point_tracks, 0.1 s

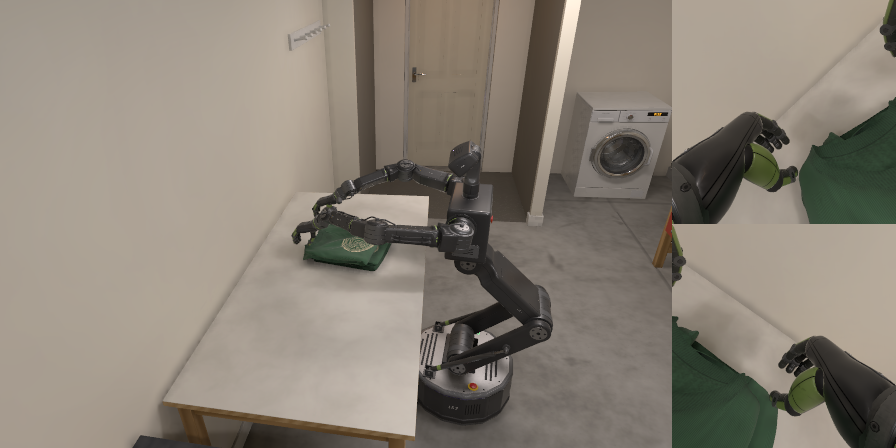R -72 -33 2307, -16 83 53, -95 -28 14, 37, tips 15 21 124, 21 72 125, 4 73 125, -13 73 122, -27 75 109. L -148 81 2119, -15 82 56, 91 34 -25, 35, tips 14 -22 124, 21 -72 125, 4 -73 125, -13 -73 122, -28 -75 109. Base. Camera 1201, -6 -87 -49
0: (324.3, 196.0, 2.244)
1: (326.0, 218.0, 2.303)
2: (315.4, 215.0, 2.311)
3: (0.015, 0.021, 0.124)
4: (0.021, 0.072, 0.125)
5: (0.004, 0.073, 0.125)
6: (-0.013, 0.073, 0.122)
7: (-0.027, 0.075, 0.109)
10: (306.3, 219.3, 2.053)
11: (308.6, 242.6, 2.112)
12: (298.1, 238.4, 2.126)
13: (0.014, -0.022, 0.124)
14: (0.021, -0.072, 0.125)
15: (0.004, -0.073, 0.125)
16: (-0.013, -0.073, 0.122)
17: (-0.028, -0.075, 0.109)
base: (0.000, 0.000, 0.000)

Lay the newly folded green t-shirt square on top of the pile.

0: (325.2, 193.5, 2.240)
1: (327.8, 215.6, 2.299)
2: (317.0, 212.9, 2.307)
3: (0.015, 0.020, 0.124)
4: (0.021, 0.073, 0.125)
6: (-0.013, 0.074, 0.122)
7: (-0.027, 0.076, 0.109)
10: (306.4, 217.5, 2.042)
11: (309.8, 241.1, 2.100)
12: (298.8, 237.1, 2.116)
13: (0.015, -0.021, 0.124)
14: (0.021, -0.073, 0.125)
16: (-0.013, -0.074, 0.122)
